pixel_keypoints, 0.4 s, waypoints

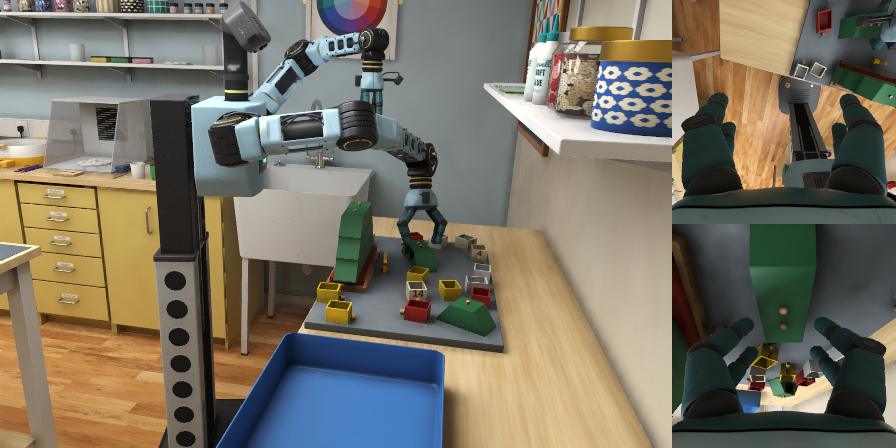R 227 41 1419, 2 100 -1, 99 -2 14, 62, tips 18 -39 131, 19 39 131, -19 39 131, -19 -39 131. L 102 -313 1590, -3 95 30, 5 30 -95, 112, tips 19 66 131, 19 -66 131, -19 -66 131, -19 66 131. Base. Camera 1417, 2 -95 -30

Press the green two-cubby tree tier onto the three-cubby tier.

R582468505567536505600534506i500500500m500500500r500500500 L535279500 B500500500
